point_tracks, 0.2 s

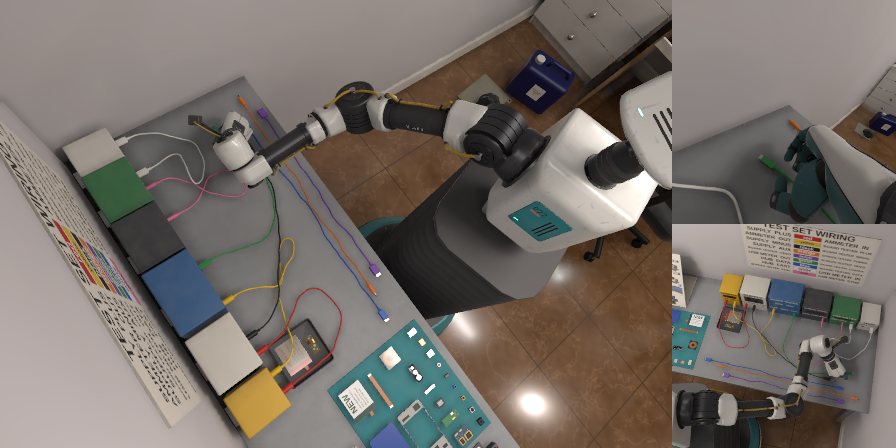R -317 -250 1163, -55 10 83, 37 -86 35, 11, tips 17 28 106, 17 66 108, 6 44 74, -10 40 66, -22 39 59. Base. Camera 1118, 18 -29 -94
0: (235.6, 119.3, 1.064)
1: (217.3, 136.8, 1.158)
2: (222.7, 127.9, 1.168)
3: (0.017, 0.028, 0.106)
4: (0.017, 0.066, 0.108)
5: (0.006, 0.044, 0.074)
6: (-0.010, 0.040, 0.066)
7: (-0.022, 0.039, 0.059)
base: (0.000, 0.000, 0.000)

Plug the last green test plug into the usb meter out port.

0: (235.6, 117.2, 1.081)
1: (217.8, 133.5, 1.176)
2: (223.5, 124.9, 1.187)
5: (0.006, 0.043, 0.074)
7: (-0.021, 0.039, 0.058)
